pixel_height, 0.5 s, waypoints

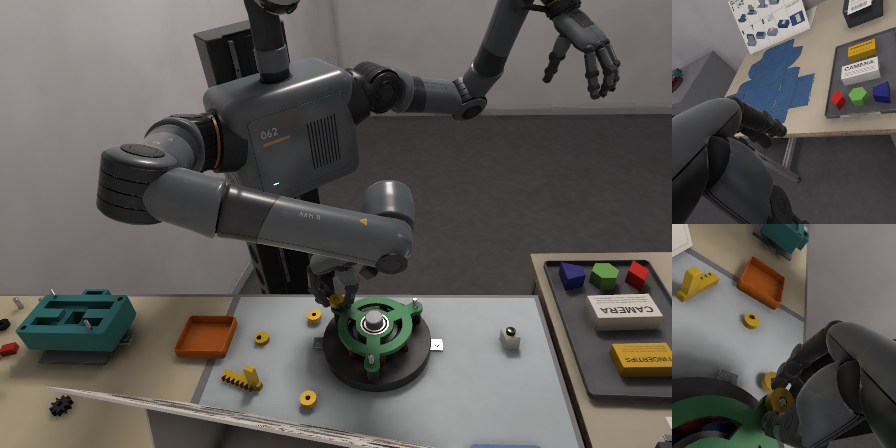R -68 588 589, 2 100 1, -93 2 37, 18, tips 18 29 123, 25 64 125, 6 62 124, -13 42 57. L 438 382 933, 0 100 0, -52 0 85, 96, tips 17 13 122, 29 -106 123, 6 -107 125, -18 -107 121. Base. Camera 663, -7 58 81, 99 12 0

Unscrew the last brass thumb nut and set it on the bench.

R335297075498378500485t499514496i499491498m500496499r500501499 L571082281500500500500 B500500500
